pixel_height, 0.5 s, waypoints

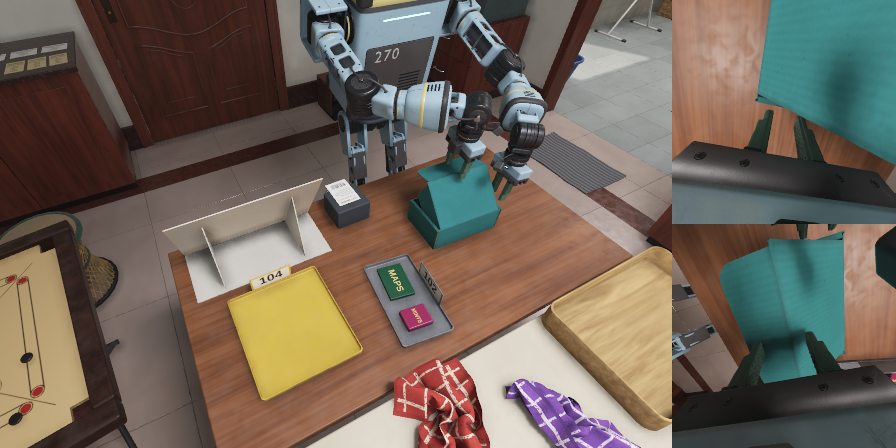R 349 710 896, -3 99 11, 39 11 -91, 58. L 502 805 886, -10 99 -4, -40 0 92, 30. Base. Camera 916, -1 73 69, 100 2 0

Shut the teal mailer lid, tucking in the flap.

R448172177468500487500 L493195098500500500534 B500500500
